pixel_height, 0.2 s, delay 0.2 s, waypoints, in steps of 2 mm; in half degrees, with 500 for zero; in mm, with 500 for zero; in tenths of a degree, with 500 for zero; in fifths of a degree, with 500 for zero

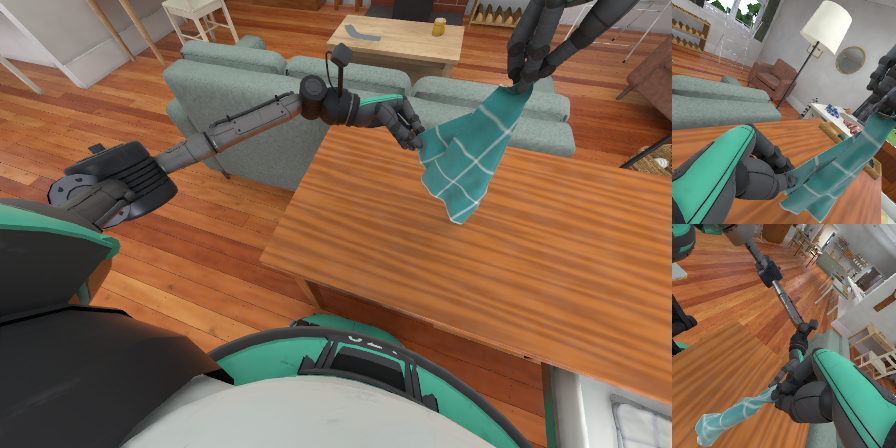R 237 168 300, -5 100 1, -98 -5 22, 0, tips 13 44 124, 23 48 125, 5 48 126, -12 47 122, -27 49 109. L 154 312 364, 68 37 -63, -68 2 -73, 0, tips 14 -40 126, 21 -51 126, 4 -51 126, -13 -47 121, -27 -49 110. Base. Head 15 54. Camera 1277, -3 87 49, 100 3 0

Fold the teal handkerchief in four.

R528081553499515502500t504520492i497489496m500495497r500500500l500501500 L415134486506498506500t503477491i499513495m500505498r500500500l500500500 B500500500
